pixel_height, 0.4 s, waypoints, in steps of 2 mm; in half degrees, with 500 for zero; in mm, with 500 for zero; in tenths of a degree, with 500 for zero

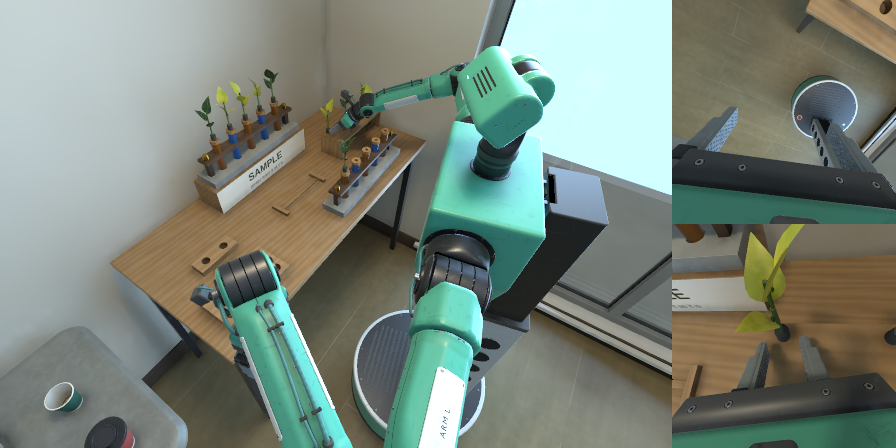R -6 876 1345, -65 70 28, 40 0 92, 38. L -123 629 266, 0 100 0, 35 0 94, 110. Base. Camera 1852, 0 75 66, 100 0 0

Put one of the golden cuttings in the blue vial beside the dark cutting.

R328128483500500500500 L268340611500500500500 B500500500
